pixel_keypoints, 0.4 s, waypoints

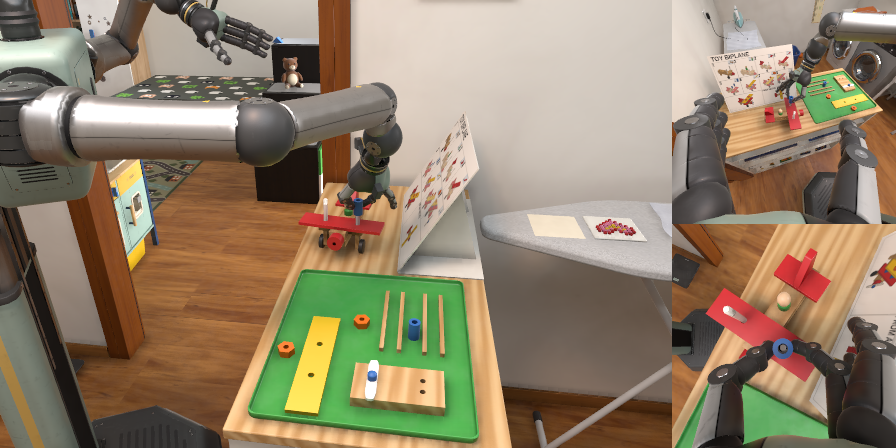R 53 -48 1207, -16 51 84, 93 -20 30, 14, tips 0 -18 144, 23 78 145, 0 14 146, -23 81 144. L -211 -402 1214, 79 60 -13, -47 47 -75, 126, tips 0 76 145, 23 -74 147, 0 -74 147, -23 -74 147. Base. Camera 659, -1 -88 -47

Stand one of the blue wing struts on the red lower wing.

R533438511518483512526480508t500515494i500500500m500478489r500500500 L370200500390253500427232500 B500500500
